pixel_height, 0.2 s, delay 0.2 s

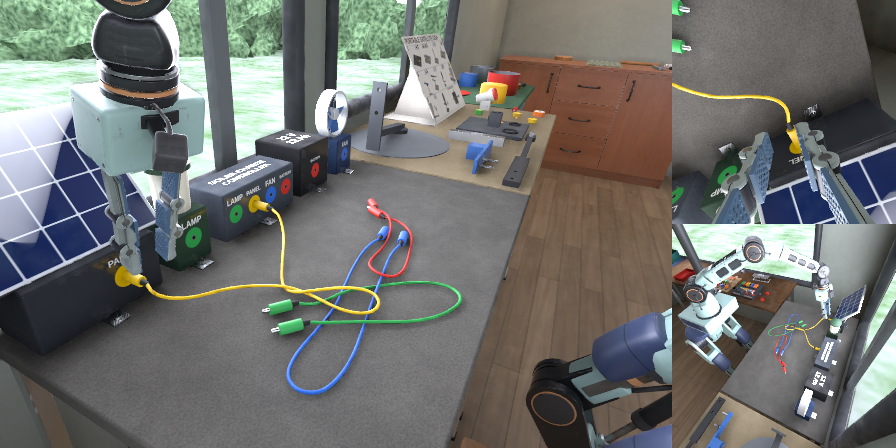R -203 246 407, -19 97 16, -63 0 -78, 29. Base. Camera 338, 2 46 89, 100 -3 0

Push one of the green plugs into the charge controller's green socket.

R188243097500577500500 B500500500
